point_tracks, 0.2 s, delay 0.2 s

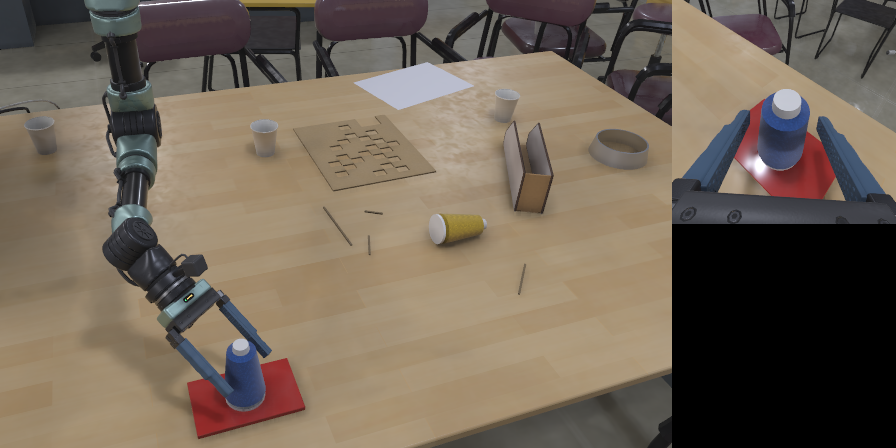R -133 208 896, 68 73 -1, -55 50 -68, 75. Camera 784, 3 -80 -60
0: (186.9, 305.7, 0.897)
1: (263.6, 346.1, 0.929)
2: (221.0, 389.2, 0.864)

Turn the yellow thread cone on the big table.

0: (183.9, 300.0, 0.894)
1: (261.9, 339.7, 0.927)
2: (217.1, 384.6, 0.860)
